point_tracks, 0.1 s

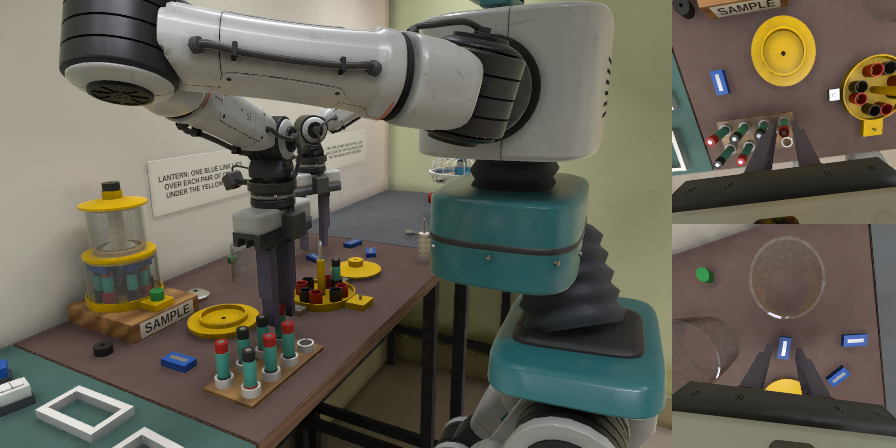R -50 43 1138, 2 97 25, 81 -17 56, 42. L -85 133 742, 2 97 25, 49 -23 84, 29. Base. Camera 367, -2 -97 -25
0: (311.4, 190.7, 1.108)
1: (301.9, 244.2, 1.121)
2: (324.3, 239.2, 1.156)
10: (274.1, 234.6, 0.712)
11: (287.7, 305.3, 0.762)
12: (268.6, 317.5, 0.721)
base: (0.000, 0.000, 0.000)

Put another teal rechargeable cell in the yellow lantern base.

0: (311.4, 190.6, 1.108)
1: (301.9, 244.2, 1.121)
2: (324.4, 239.1, 1.156)
10: (274.1, 235.4, 0.713)
11: (284.8, 307.8, 0.757)
12: (271.5, 316.3, 0.728)
